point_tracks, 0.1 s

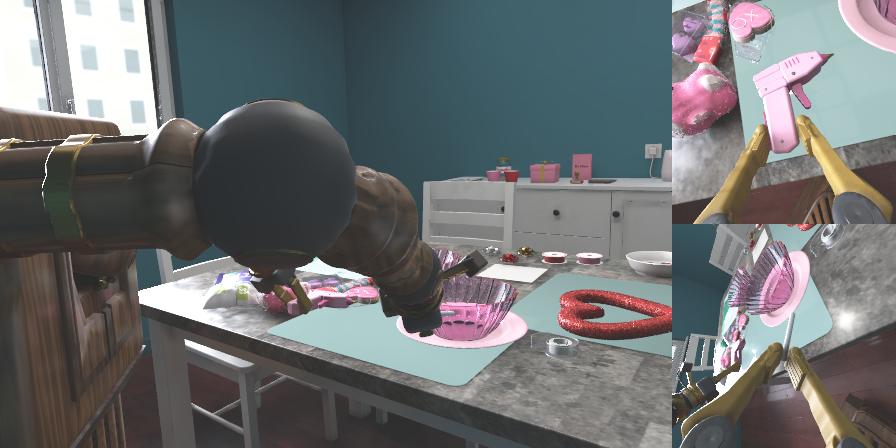R 125 130 746, 22 37 90, 17 89 -41, 5. L -79 163 1056, 43 71 56, 76 6 -65, 30. Camera 1152, -5 -99 -16
0: (414.2, 291.2, 0.639)
1: (419.3, 304.0, 0.752)
2: (423.4, 320.7, 0.741)
10: (266.9, 263.5, 0.989)
11: (305.2, 304.1, 1.040)
12: (287.9, 300.3, 1.072)

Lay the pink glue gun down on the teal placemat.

0: (412.4, 287.2, 0.637)
1: (419.3, 305.2, 0.748)
2: (422.7, 318.4, 0.739)
10: (267.7, 243.3, 0.967)
11: (299.2, 286.9, 1.026)
12: (291.8, 285.9, 1.038)
